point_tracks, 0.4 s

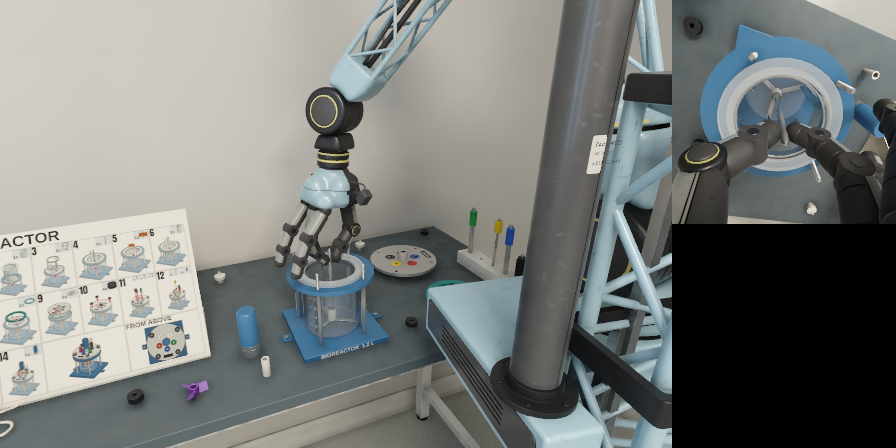R -13 59 824, -4 95 32, -81 16 -57, 3, tips 0 -15 175, 30 94 177, 0 11 178, -30 95 176. Base. Camera 535, -4 -93 -37
0: (330.8, 194.5, 0.786)
1: (333.1, 251.3, 0.830)
2: (323.9, 253.5, 0.817)
3: (0.000, -0.015, 0.175)
4: (0.030, 0.094, 0.177)
5: (0.000, 0.011, 0.178)
6: (-0.030, 0.095, 0.176)
base: (0.000, 0.000, 0.000)

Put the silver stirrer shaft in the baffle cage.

0: (330.8, 194.4, 0.786)
1: (334.9, 250.7, 0.833)
2: (322.1, 253.8, 0.814)
3: (0.000, -0.021, 0.175)
4: (0.030, 0.100, 0.174)
5: (0.000, 0.018, 0.178)
6: (-0.030, 0.100, 0.174)
